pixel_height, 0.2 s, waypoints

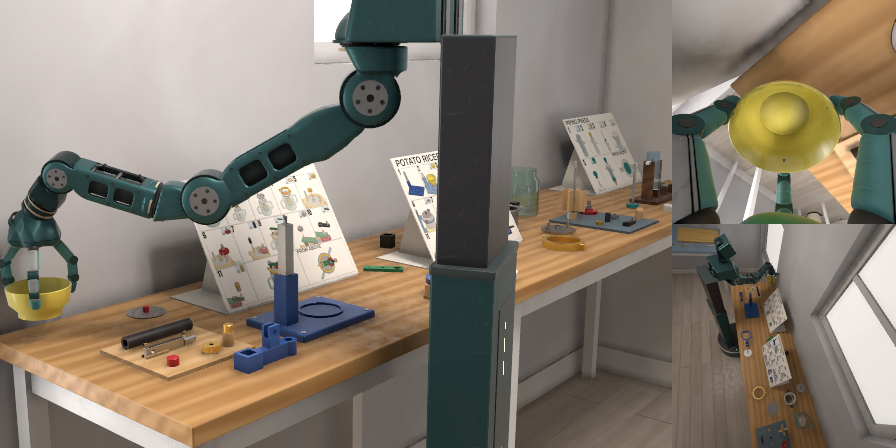R -560 474 1593, 0 100 0, 96 0 -29, 109, tips 0 -63 153, 54 31 152, -54 31 152. Base. Camera 567, 0 21 98, 100 0 0

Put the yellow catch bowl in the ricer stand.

R039286104500499499485t500511500i483491500m517491500 B500500501
